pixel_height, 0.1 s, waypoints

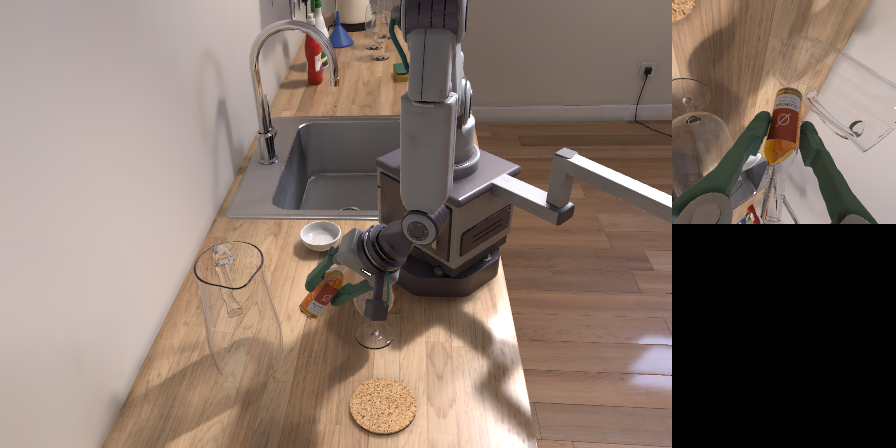R -50 569 642, -62 73 29, -76 -65 4, 31. Camera 718, -4 58 82, 100 6 0

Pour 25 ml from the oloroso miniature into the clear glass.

R327288147501499501491
